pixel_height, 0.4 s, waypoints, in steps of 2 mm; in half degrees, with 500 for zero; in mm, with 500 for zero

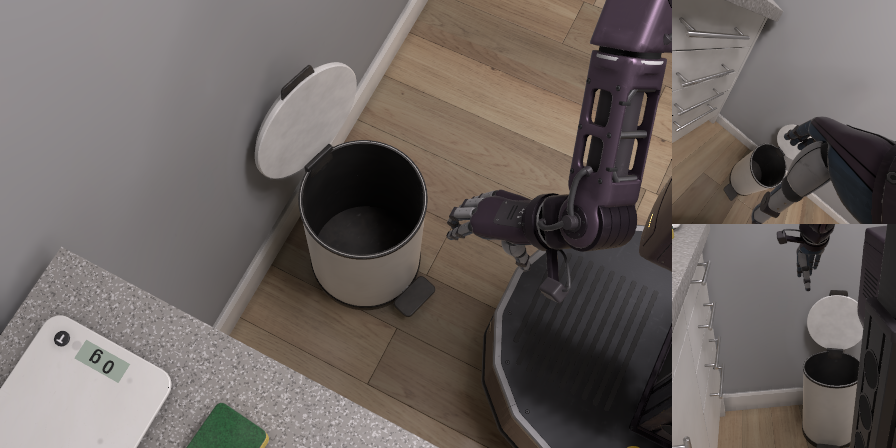R 145 1039 381, 0 100 0, -88 0 48, 81, tips 13 -10 103, 18 89 104, 3 90 105, -11 90 102, -24 88 86. Camera 1868, -4 93 37, 100 5 0

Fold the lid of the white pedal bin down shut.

R487249410
